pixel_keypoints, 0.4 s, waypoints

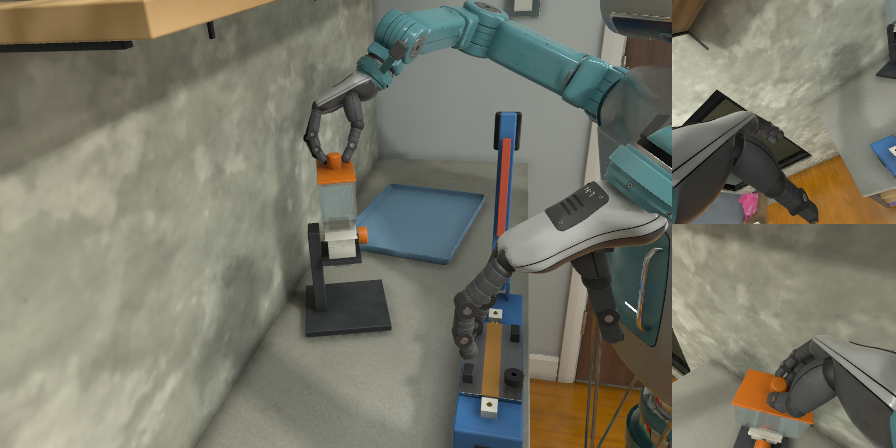R -2 -112 917, -1 100 -3, -99 -1 16, 22, tips 15 29 124, 22 66 125, 4 65 125. L 168 90 468, 7 89 45, 100 -5 -5, 96, tips 15 12 123, 21 -106 124, 4 -106 125. Base. Camera 619, -7 -89 -45

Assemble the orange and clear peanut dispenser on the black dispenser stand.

R502263495518372493484372496t500490501i500508500m500510501 L715464500
